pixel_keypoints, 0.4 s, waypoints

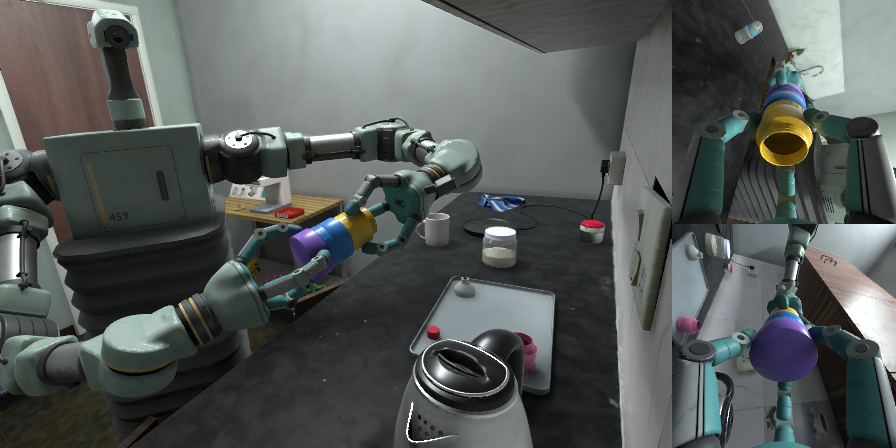R -38 45 521, 79 -44 42, -9 -76 -64, 63, tips 0 -41 146, 36 17 146, -32 19 146. L 31 6 557, -79 46 -41, -20 -82 -54, 53, tips 0 33 145, 25 -22 146, -35 -14 146. Base. Camera 469, -8 -95 -31

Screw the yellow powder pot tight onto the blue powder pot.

R397612499475569491469520507t500537485i459485481m533466475 L576452504516468499526534509t500509500i510497500m496495500 B500500500
